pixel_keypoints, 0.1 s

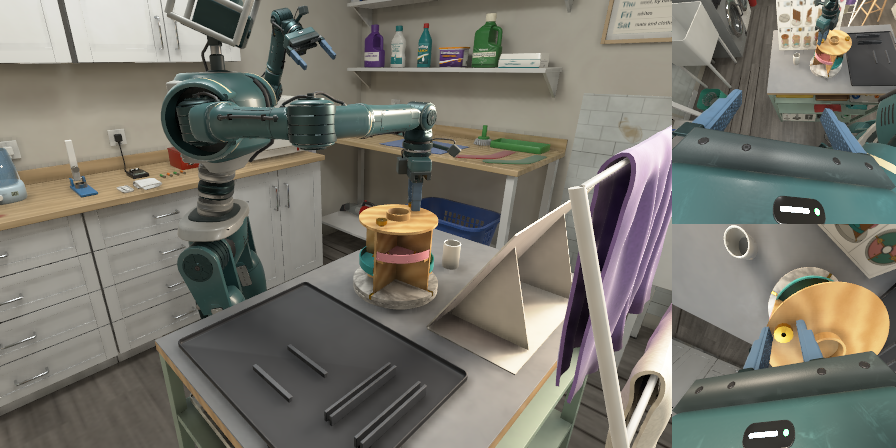R 192 -51 986, 2 92 38, 2 38 -92, 35. L -57 -536 1312, 60 76 -23, -76 47 -45, 110. Base. Camera 532, -1 -93 -37

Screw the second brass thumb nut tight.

R579396500569463497584472504 B500500500
